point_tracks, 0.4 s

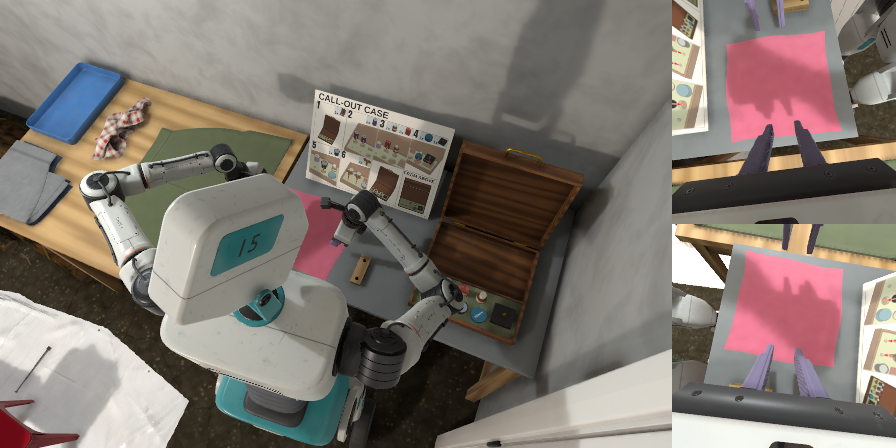R 6 34 1364, -24 31 92, 40 -83 38, 38. L -195 -36 1417, 39 53 75, -40 84 -38, 38. Base. Camera 2114, -8 -45 -89
0: (347.7, 222.1, 1.253)
1: (333.1, 243.1, 1.353)
2: (341.0, 226.5, 1.375)
10: (250.1, 188.1, 1.327)
11: (266.6, 219.1, 1.406)
12: (275.2, 203.3, 1.428)
base: (0.000, 0.000, 0.000)

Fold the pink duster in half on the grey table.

0: (347.7, 225.2, 1.257)
1: (333.0, 245.7, 1.357)
2: (341.2, 229.1, 1.379)
10: (250.6, 189.2, 1.333)
11: (266.7, 220.2, 1.412)
12: (275.6, 204.5, 1.434)
